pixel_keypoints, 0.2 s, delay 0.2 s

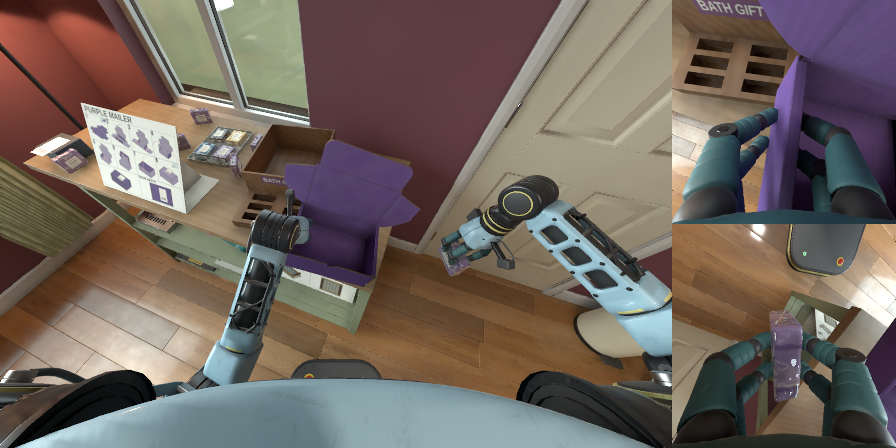R 310 78 577, -14 57 81, -98 5 -20, 20, tips 19 -18 130, 19 18 131, -19 18 131, -19 -18 131. L -105 14 620, 0 0 100, 100 4 0, 4, tips 18 8 130, 19 -12 130, -19 -25 133, -19 0 128. Base. Head 0 54. Camera 1476, 0 -58 -81

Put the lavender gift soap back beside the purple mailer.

R650505499623543497614544502t500517493i500472487m500472486r500529485 L452508499464506500459506500t502481489i498529484m498502500r499494497 B517596403
